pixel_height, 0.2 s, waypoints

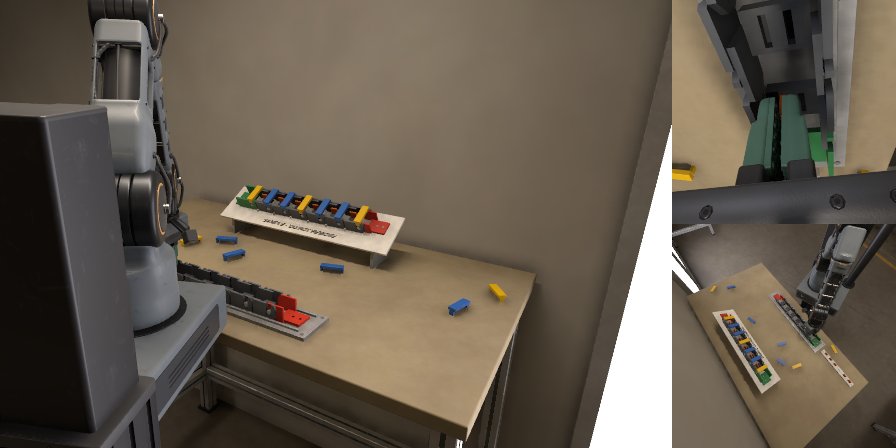R -363 441 1001, -1 99 10, -50 8 -86, 3. Base. Camera 489, 1 33 95, 100 -3 0

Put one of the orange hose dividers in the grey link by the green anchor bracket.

R166259045496501493497 B500500500
